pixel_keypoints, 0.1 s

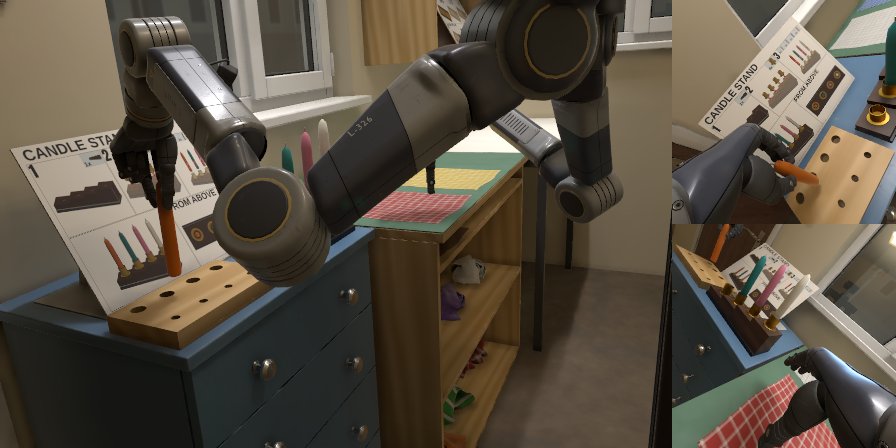R 156 -91 1232, -23 93 28, -97 -22 -6, 96, tips 15 -12 123, 21 106 124, 4 106 125, -13 107 122, -28 104 102. L -254 -38 813, 7 95 29, 59 19 -78, 13, tips 15 -30 124, 25 -57 126, 6 -58 125, -10 -43 56, -22 -42 50. Base. Camera 1121, -8 -95 -29

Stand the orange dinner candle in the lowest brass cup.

R583359500 L332322499347448505343444493t503486496i498508498m500505498r500500500l500500500 B500500500
